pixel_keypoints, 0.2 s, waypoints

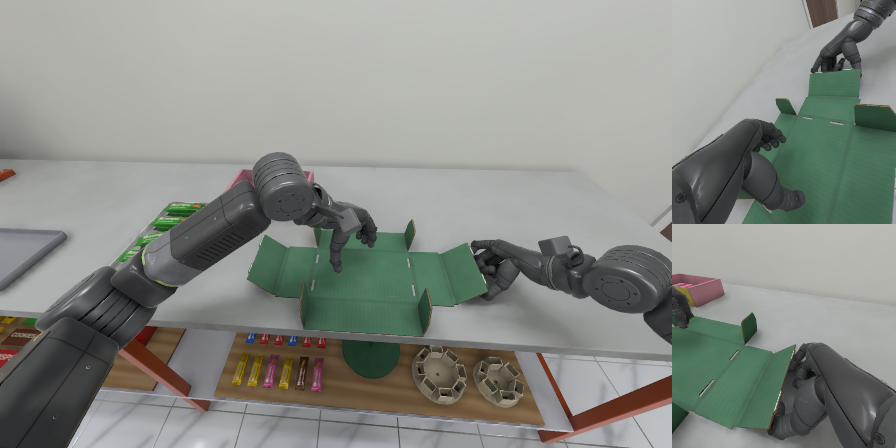R 272 108 523, -54 59 60, 8 -68 73, 30, tips 16 16 107, 16 78 108, 6 44 74, -10 40 66, -22 39 60. L 36 57 502, 12 79 60, -70 50 -51, 76, tips 15 -1 124, 21 -92 125, 4 -92 125, -12 -93 122, -28 -94 107. Base. Head 4 28. Camera 1221, -2 -75 -66

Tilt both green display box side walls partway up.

R683530503630594498623561507t500500500i500500500m500500500r500500500l500500500 L510489554499581545531539547t500500500i500500500m500500500r500500500l500499500 B500499500
